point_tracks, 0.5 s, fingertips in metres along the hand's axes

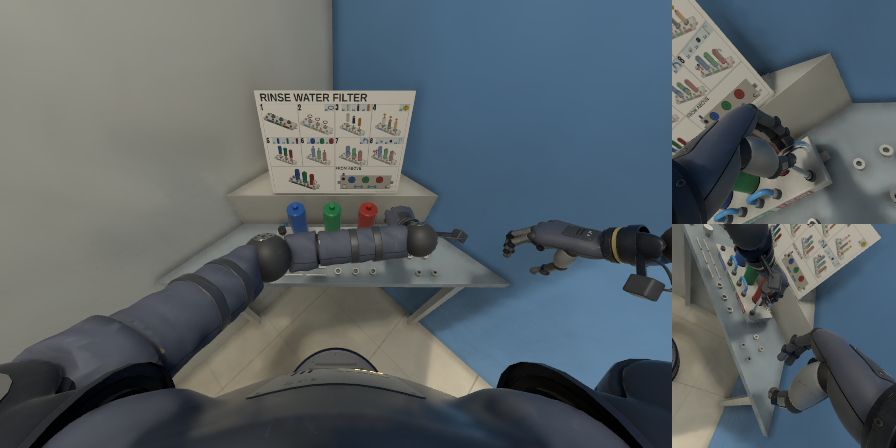R 417 81 500, 0 57 82, -61 -65 45, 41, tips 15 19 124, 23 74 125, 6 75 125, -10 40 66, -21 39 60. L 192 18 688, 1 41 91, -2 91 -41, 11, tips 15 -34 125, 24 -60 125, 6 -59 126, -10 -42 56, -22 -42 51. Base. Head 0 55. Camera 737, 0 -57 -82
0: (568.0, 229.9, 0.401)
1: (535.9, 269.5, 0.486)
2: (508.9, 249.7, 0.513)
3 thumb: (0.015, 0.019, 0.124)
4 index: (0.023, 0.074, 0.125)
5 middle: (0.006, 0.075, 0.125)
6 ring: (-0.010, 0.040, 0.066)
7 little: (-0.021, 0.039, 0.060)
10: (408.8, 210.6, 0.578)
11: (398.1, 233.4, 0.681)
12: (397.1, 224.1, 0.694)
13 thumb: (0.015, -0.034, 0.125)
14 index: (0.024, -0.060, 0.125)
15 middle: (0.006, -0.059, 0.126)
16 ring: (-0.010, -0.042, 0.056)
17 little: (-0.022, -0.042, 0.051)
base: (0.000, 0.000, 0.000)
head: (-0.001, 0.960)

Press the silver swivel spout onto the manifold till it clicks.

0: (567.8, 229.9, 0.401)
1: (535.8, 269.4, 0.486)
2: (508.8, 249.6, 0.513)
3 thumb: (0.014, 0.019, 0.124)
5 middle: (0.007, 0.075, 0.125)
6 ring: (-0.010, 0.041, 0.065)
7 little: (-0.021, 0.039, 0.059)
10: (408.6, 210.6, 0.579)
11: (398.1, 235.1, 0.679)
12: (396.8, 222.4, 0.697)
13 thumb: (0.015, -0.028, 0.125)
14 index: (0.024, -0.066, 0.125)
15 middle: (0.006, -0.065, 0.125)
16 ring: (-0.010, -0.041, 0.064)
17 little: (-0.021, -0.039, 0.057)
